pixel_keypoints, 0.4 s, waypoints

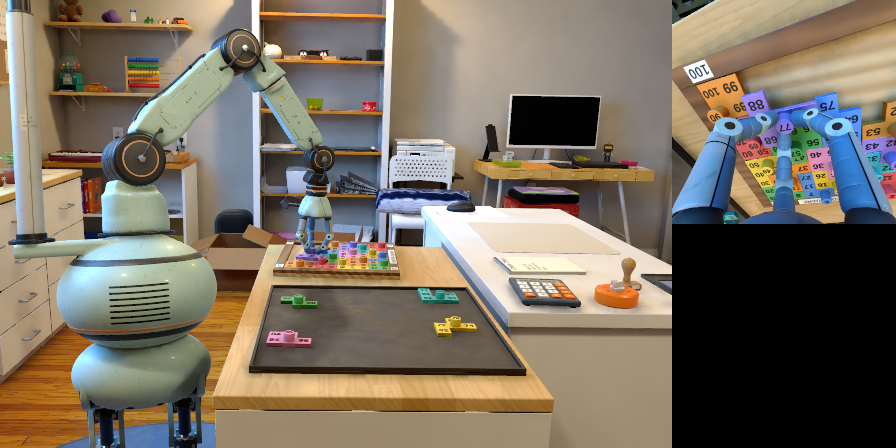R -65 67 1729, -7 98 17, 75 -6 66, 16, tips 0 -15 146, 14 9 146, -14 8 146. Base. Camera 1197, 2 -98 -21

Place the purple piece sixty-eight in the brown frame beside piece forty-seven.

R480478501474541504480541499t500506497i492495496m507496497
